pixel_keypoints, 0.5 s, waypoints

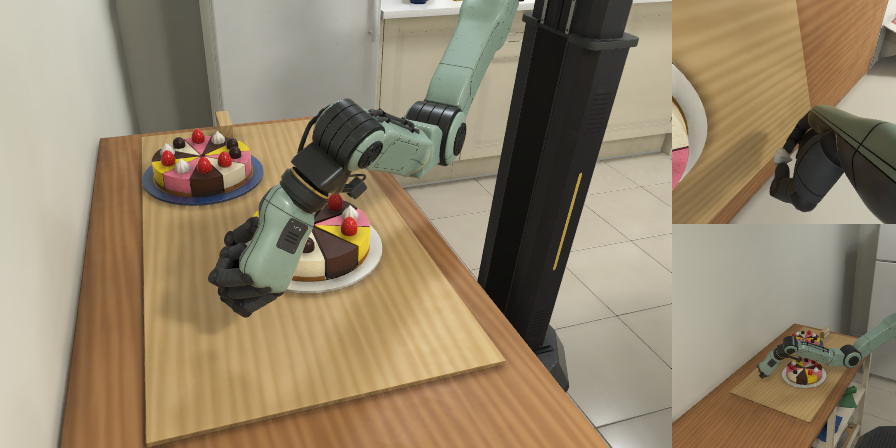R -156 69 774, -80 25 55, 0 91 -42, 9, tips 22 35 128, 24 74 131, 8 53 83, -14 50 73. Base. Camera 579, 1 -84 -55

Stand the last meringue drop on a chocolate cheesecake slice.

R551488635478491604478515613t500501499i500497499r500500500 B500500500
